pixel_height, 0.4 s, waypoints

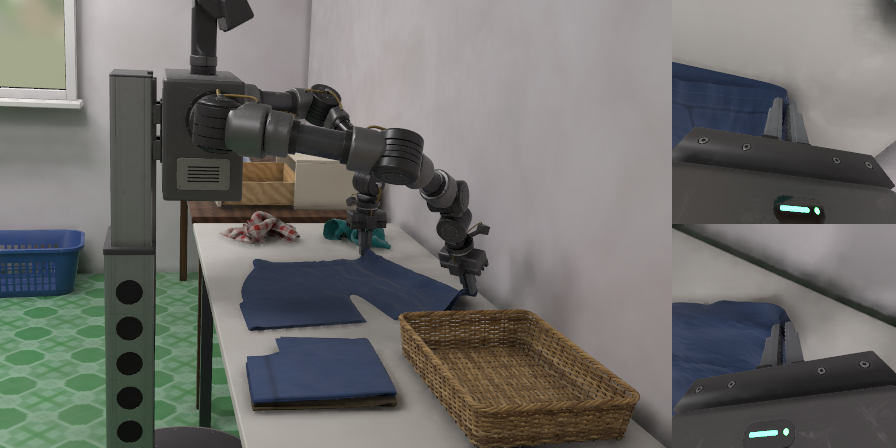R 376 611 1848, 33 88 34, 76 -3 -65, 6. L 123 630 2201, 1 100 0, 94 -1 33, 7. Base. Camera 666, 1 24 97, 100 -6 0

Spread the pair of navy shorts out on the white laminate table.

R462272097493486502495 L361244054500500500501 B500500500
